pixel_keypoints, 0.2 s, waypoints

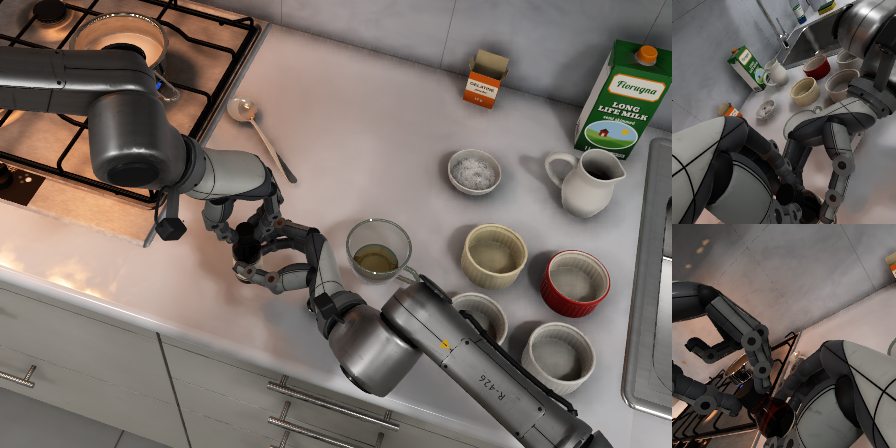R -112 37 1010, -92 -10 38, 31 -78 55, 31, tips 15 27 134, 25 73 135, 7 74 135, -11 72 131. L -116 8 965, -7 56 82, -88 35 -31, 16, tips 16 -36 133, 25 -67 135, 7 -68 134, -11 -44 68. Camera 1867, 6 -56 -82

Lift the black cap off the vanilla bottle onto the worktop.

R498555500409557505419524497t501533488i498482494m499491497r500497499 L405420501401513503414502499t502473489i498513495m499512494r500500497
